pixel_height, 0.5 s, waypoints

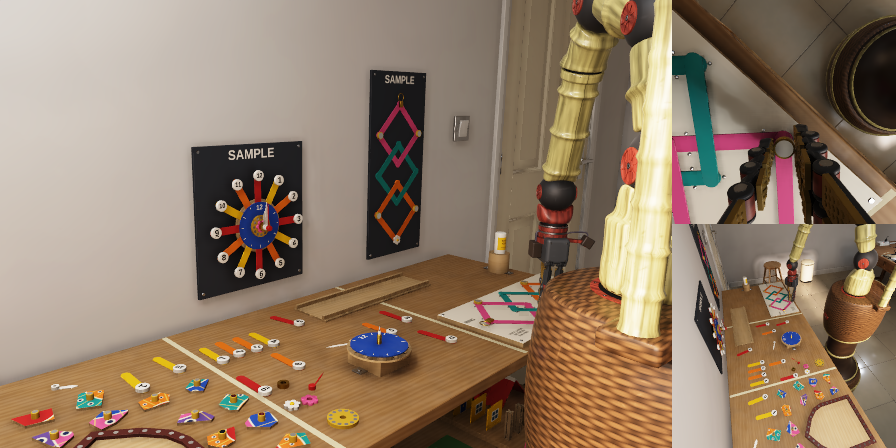R 497 478 1288, -1 100 0, -2 0 -100, 20. Base. Camera 527, 0 21 98, 100 -1 0

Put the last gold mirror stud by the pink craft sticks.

R544308049501500499497 B500500500
